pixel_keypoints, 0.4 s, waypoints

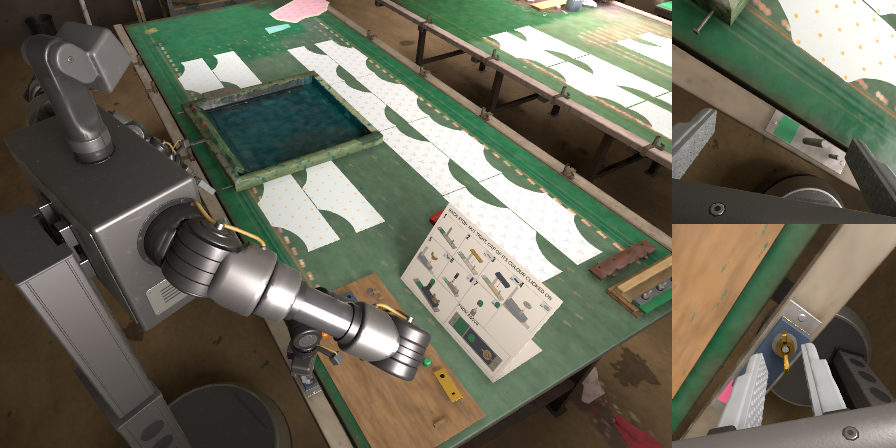R -73 384 1215, 0 71 70, -20 69 -70, 30. L -457 -129 1594, 48 44 76, 71 32 -63, 110. Base. Camera 1960, -1 -71 -70

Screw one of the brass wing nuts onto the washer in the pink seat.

R469690511 L340414500 B500500500
